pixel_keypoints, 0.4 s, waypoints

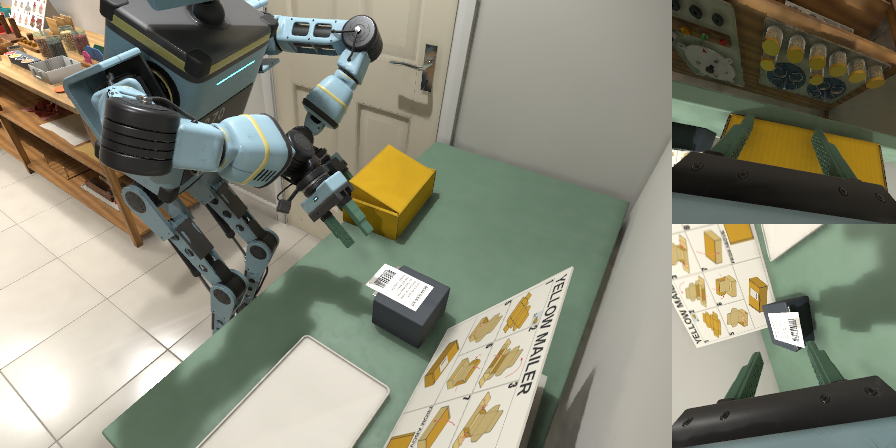R 41 22 850, 63 78 2, -49 38 78, 60. L 40 -73 1184, 64 75 13, 52 -55 65, 80. Base. Camera 715, 0 -77 -64

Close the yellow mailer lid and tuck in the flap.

R482445499531504500509525500 L500408487536445488519472488 B500500500
